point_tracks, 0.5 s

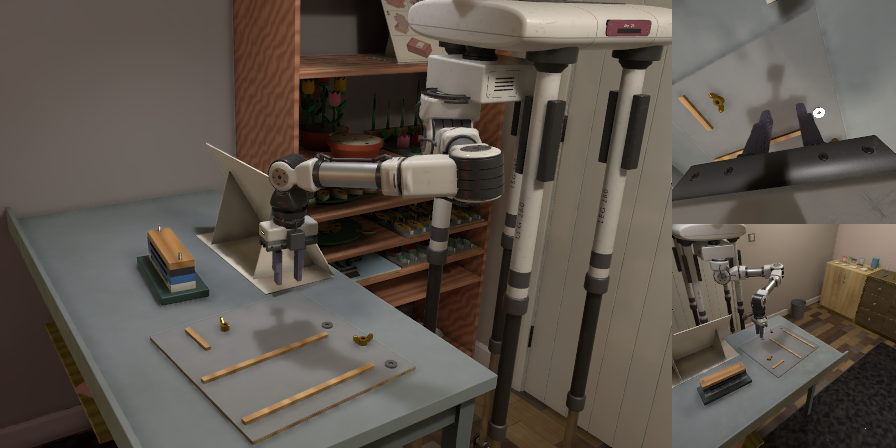R -99 108 1322, -4 93 36, 88 -14 45, 34. Base. Camera 677, 3 -94 -35
0: (287.8, 221.3, 1.279)
1: (275.1, 277.5, 1.310)
2: (298.8, 273.0, 1.334)
base: (0.000, 0.000, 0.000)

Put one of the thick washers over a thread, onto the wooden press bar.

0: (327.4, 253.0, 1.279)
1: (314.0, 308.8, 1.309)
2: (337.0, 303.7, 1.333)
